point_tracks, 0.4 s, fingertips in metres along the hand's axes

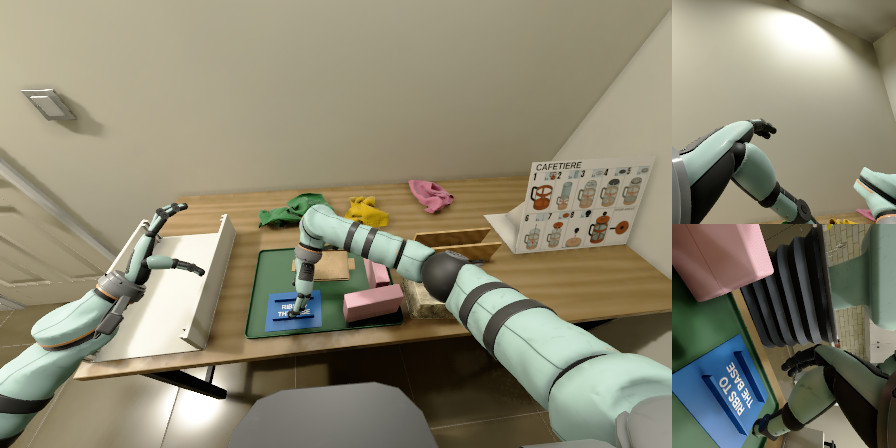R -105 185 567, -48 64 60, 9 72 -69, 69, tips 12 -1 104, 17 80 105, 3 80 105. L -268 30 431, 81 -20 55, 24 97 0, 81, tips 12 24 95, 18 -105 93, 3 -107 93. Base. Head -4 43. Camera 1444, 1 -69 -73
0: (313.4, 272.2, 0.495)
1: (294.2, 280.5, 0.598)
2: (292.9, 313.6, 0.537)
3 thumb: (0.012, -0.001, 0.104)
4 index: (0.017, 0.080, 0.105)
5 middle: (0.003, 0.080, 0.105)
10: (110.7, 255.7, 0.366)
11: (201.7, 263.9, 0.431)
12: (189.4, 213.1, 0.431)
13 thumb: (0.012, 0.024, 0.095)
14 index: (0.018, -0.105, 0.093)
15 middle: (0.003, -0.107, 0.093)
base: (0.000, 0.000, 0.000)
head: (-0.071, 0.752)

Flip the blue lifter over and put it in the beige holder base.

0: (314.9, 276.8, 0.507)
1: (296.1, 283.9, 0.611)
2: (295.1, 316.6, 0.551)
3 thumb: (0.013, -0.001, 0.104)
4 index: (0.017, 0.079, 0.105)
10: (101.2, 252.4, 0.357)
11: (195.6, 261.0, 0.422)
12: (182.8, 209.2, 0.422)
13 thumb: (0.012, 0.028, 0.091)
14 index: (0.018, -0.107, 0.092)
15 middle: (0.003, -0.108, 0.094)
